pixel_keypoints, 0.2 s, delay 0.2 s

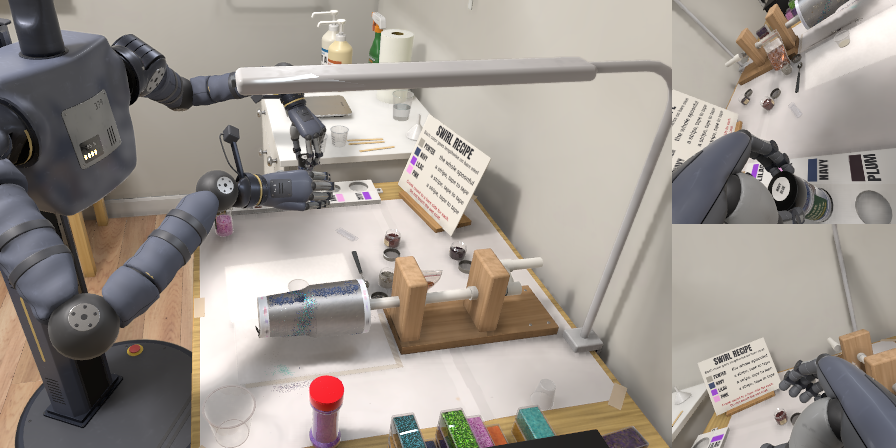R -57 -85 1147, 27 -5 96, 96 -3 -27, 61, tips 15 9 125, 21 84 125, 4 85 125, -13 85 122, -28 87 109. L -83 -173 1508, -2 83 56, -66 -43 62, 34, tips 15 -21 124, 24 -69 125, 6 -71 126, -10 -43 56, -22 -42 51. Base. Camera 811, 3 -83 -56

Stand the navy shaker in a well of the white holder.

R451434500454438499489435501t500500500i500500500m500501500r500500500l500500500 L467346504463404501473412507t502475493i498511497m500514495r500500500l500500500 B500500500
